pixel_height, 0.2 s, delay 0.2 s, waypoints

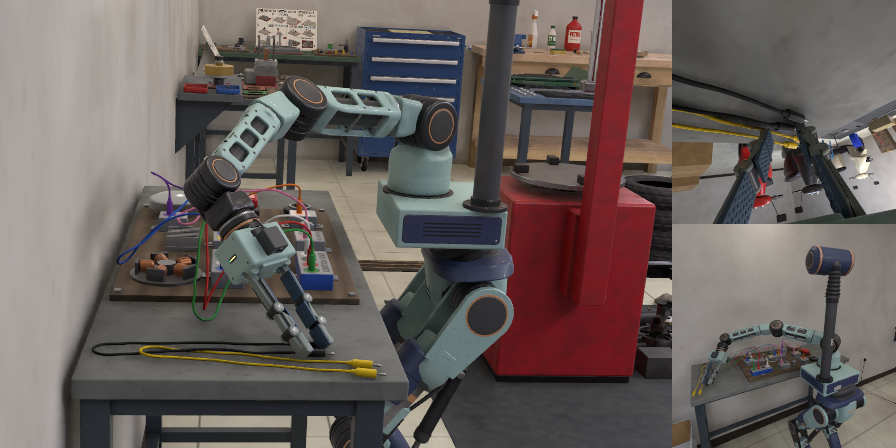R -10 522 1332, 57 68 -46, 62 1 78, 34. Base. Camera 548, 1 25 97, 100 -5 0

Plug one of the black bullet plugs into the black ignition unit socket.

R309341021501501502466 B500500500
